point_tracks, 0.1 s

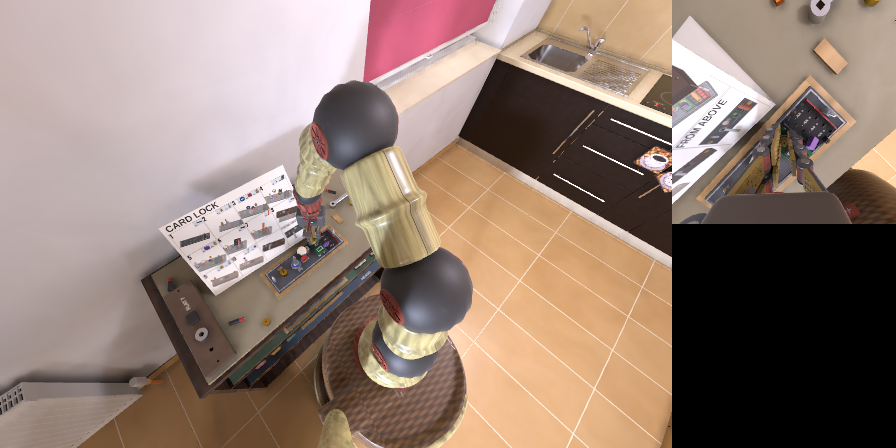R -83 53 961, 0 54 84, 100 5 -3, 10. Base. Camera 901, 0 -54 -84
0: (310.9, 219.5, 0.860)
1: (309.3, 236.6, 0.961)
2: (317.2, 237.0, 0.961)
base: (0.000, 0.000, 0.000)

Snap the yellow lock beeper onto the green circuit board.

0: (311.1, 219.9, 0.860)
1: (310.9, 237.0, 0.961)
2: (316.1, 237.2, 0.961)
